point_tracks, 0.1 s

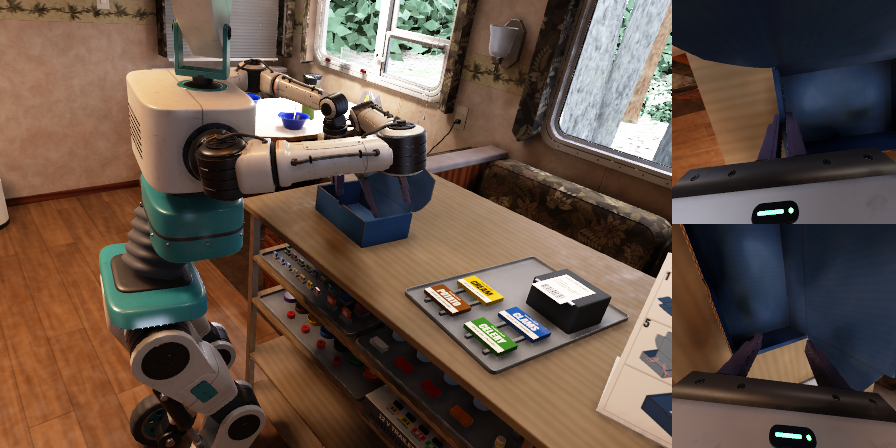R 144 -48 1286, 29 79 53, 92 -38 6, 80. L 5 -101 1459, 4 85 53, 52 44 -73, 9. Base. Camera 628, 11 -89 -45
0: (378.5, 165.6, 1.222)
1: (372.1, 212.0, 1.283)
2: (407.1, 197.6, 1.289)
10: (335.1, 152.1, 1.396)
11: (339.2, 191.1, 1.449)
12: (334.1, 187.4, 1.470)
base: (0.000, 0.000, 0.000)

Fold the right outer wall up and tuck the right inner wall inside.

0: (384.9, 153.4, 1.196)
1: (366.3, 202.5, 1.252)
2: (415.6, 190.4, 1.259)
10: (335.1, 152.3, 1.395)
11: (341.1, 192.7, 1.441)
12: (332.3, 186.2, 1.477)
